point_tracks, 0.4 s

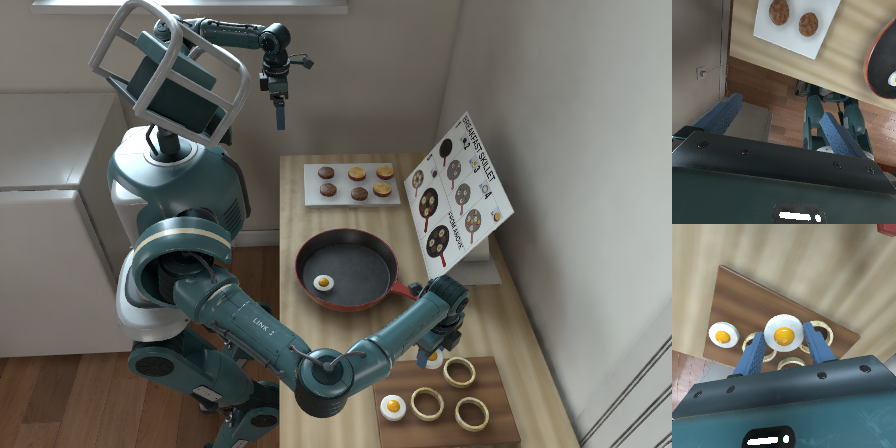R 204 279 1121, -2 70 71, 72 -48 50, 53. L -155 -302 1418, -3 71 70, 17 70 -70, 110. Base. Camera 1068, 3 -71 -70
0: (439.2, 320.9, 1.036)
1: (419.2, 363.1, 1.103)
2: (440.5, 342.6, 1.139)
10: (275.7, 71.4, 1.334)
11: (280.1, 125.4, 1.373)
12: (275.9, 99.1, 1.463)
base: (0.000, 0.000, 0.000)

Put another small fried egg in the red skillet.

0: (434.8, 314.3, 1.047)
1: (415.6, 356.4, 1.115)
2: (436.2, 336.5, 1.150)
